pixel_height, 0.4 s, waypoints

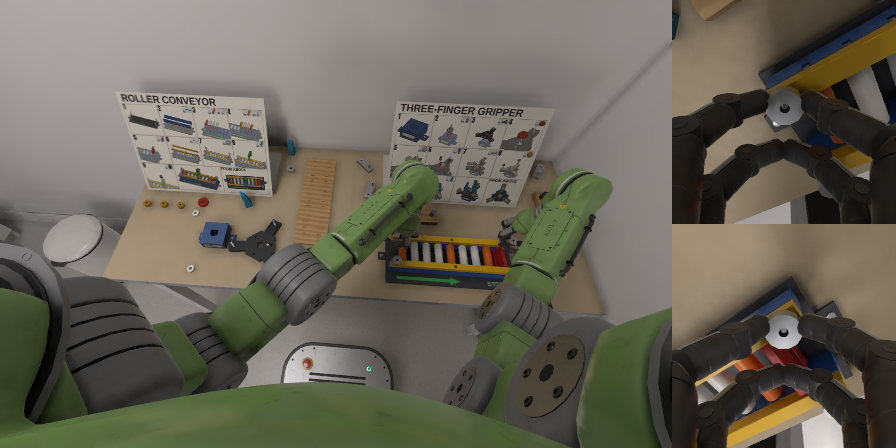R 476 725 321, 0 100 0, 81 0 -59, 16, tips 19 -16 145, 18 16 146, -18 5 142, -18 -5 142. L 157 726 344, 0 100 0, 82 -1 -58, 17, tips 19 17 146, 18 -17 146, -18 -5 142, -18 5 142. Base. Camera 804, 0 88 47, 100 0 0

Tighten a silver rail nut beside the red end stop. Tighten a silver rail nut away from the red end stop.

R506239080501614500485t500525487i500462478m500477485r500524485 L389232078500605500485t499475488i500536480m500524486r500477486 B500500500
